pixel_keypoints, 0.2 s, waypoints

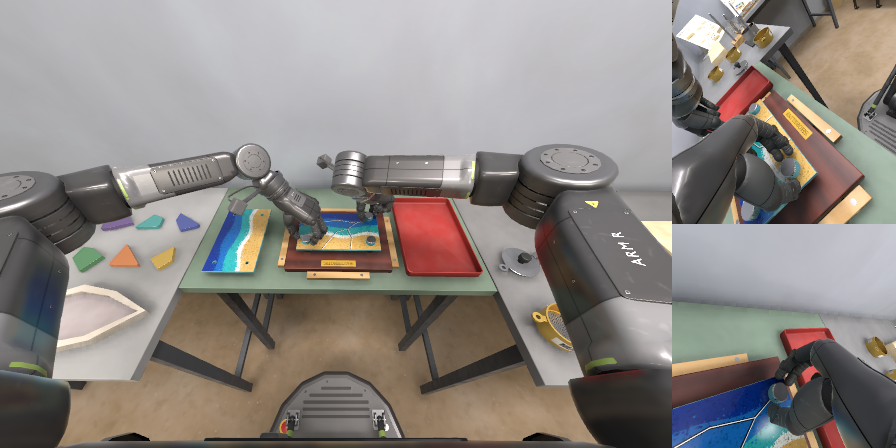R 92 -28 633, -1 66 75, 73 -51 46, 31, tips 15 24 124, 24 70 126, 6 69 125, -10 41 66, -22 39 60. L -79 33 579, 0 66 75, -97 -17 15, 31, tips 15 -24 124, 24 -70 126, 6 -70 125, -10 -40 66, -22 -39 60. Base. Head 0 46. Camera 525, 0 -66 -75

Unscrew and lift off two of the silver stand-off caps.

R537433501523491500539478499t500499500i500500500m500500500r500500500l500500500 L463466501459513506479522494t500500499m500499500r500500500l500500500 B500500500
